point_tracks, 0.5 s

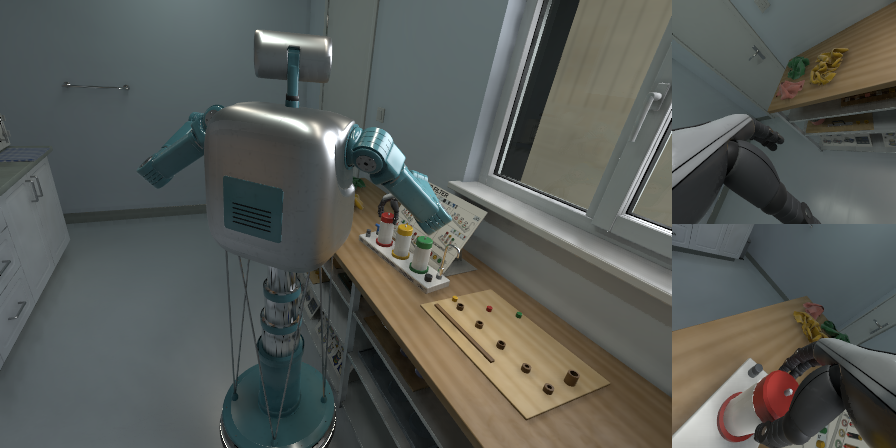R 220 -26 1466, -8 90 42, -53 -39 75, 67, tips 15 6 124, 24 87 125, 6 88 126. L -478 -250 1496, -8 90 43, -38 37 -85, 96, tips 15 12 123, 21 -106 124, 4 -106 125. Base. Camera 741, 8 -90 -43
0: (391.1, 190.0, 1.416)
1: (393.8, 220.9, 1.434)
2: (380.6, 213.0, 1.499)
3: (0.015, 0.006, 0.124)
4: (0.024, 0.087, 0.125)
5: (0.006, 0.088, 0.126)
10: (222.3, 136.8, 1.444)
11: (214.8, 168.1, 1.447)
12: (232.4, 161.9, 1.545)
13: (0.015, 0.012, 0.123)
14: (0.021, -0.106, 0.124)
15: (0.004, -0.106, 0.125)
base: (0.000, 0.000, 0.000)

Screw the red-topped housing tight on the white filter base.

0: (391.5, 189.8, 1.416)
1: (397.2, 217.1, 1.471)
2: (377.0, 215.9, 1.464)
4: (0.024, 0.088, 0.125)
5: (0.006, 0.087, 0.126)
10: (222.3, 136.8, 1.445)
11: (214.7, 168.0, 1.447)
12: (232.3, 161.9, 1.546)
